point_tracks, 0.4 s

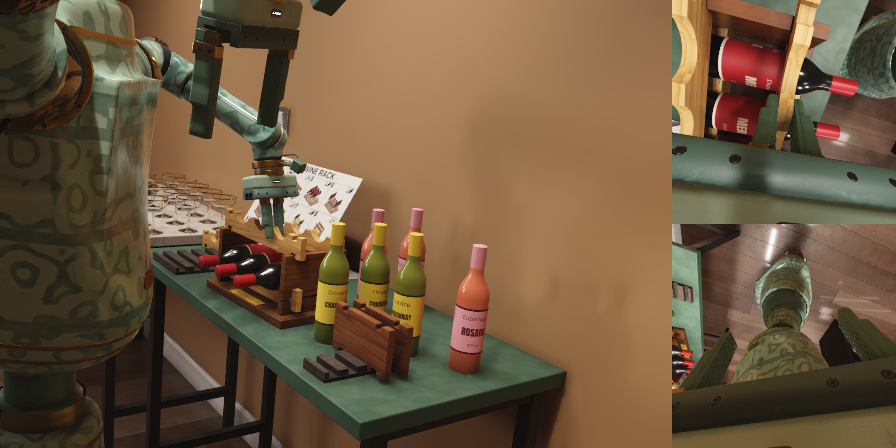R -97 -104 678, -19 93 31, -41 21 -89, 110. L -131 18 1455, 9 100 0, -78 7 -63, 14. Base. Camera 495, 9 -98 -20
0: (255.5, -7.5, 0.641)
1: (269.2, 113.5, 0.736)
2: (197.7, 123.4, 0.621)
10: (268.5, 175.3, 1.454)
11: (266.8, 232.2, 1.444)
12: (280.0, 231.0, 1.465)
base: (0.000, 0.000, 0.000)

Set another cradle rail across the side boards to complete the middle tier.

0: (255.4, -7.5, 0.641)
1: (269.2, 113.5, 0.736)
2: (197.7, 123.4, 0.621)
10: (268.1, 179.6, 1.456)
11: (269.1, 236.3, 1.450)
12: (276.9, 235.5, 1.463)
